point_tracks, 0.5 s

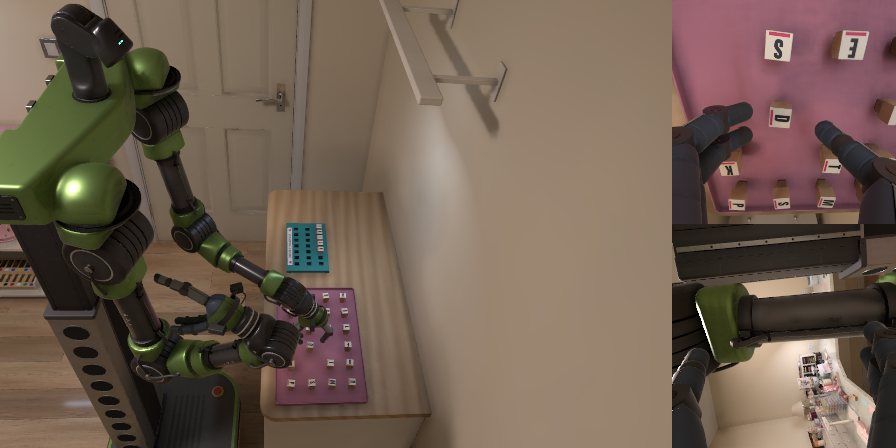R -335 162 988, -97 -14 17, 1 74 67, 126, tips 0 -75 146, 12 74 147, -12 74 147. L -78 365 1554, -7 72 69, 100 7 3, 53, tips 0 35 145, 12 -34 146, -12 -34 146. Base. Camera 1410, 10 -72 -69
0: (225.3, 313.2, 0.967)
1: (161.0, 278.9, 0.939)
2: (178.1, 324.4, 1.037)
3: (0.000, -0.075, 0.146)
4: (0.012, 0.074, 0.147)
5: (-0.012, 0.074, 0.147)
10: (312.2, 315.4, 1.471)
11: (322.0, 338.1, 1.555)
12: (299.3, 336.7, 1.553)
13: (0.000, 0.035, 0.145)
14: (0.012, -0.034, 0.146)
15: (-0.012, -0.034, 0.146)
base: (0.000, 0.000, 0.000)

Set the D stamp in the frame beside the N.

0: (225.3, 313.1, 0.967)
1: (160.9, 278.9, 0.939)
2: (178.0, 324.3, 1.037)
10: (312.5, 318.1, 1.471)
11: (320.9, 341.0, 1.556)
12: (298.3, 338.8, 1.552)
13: (0.000, 0.035, 0.146)
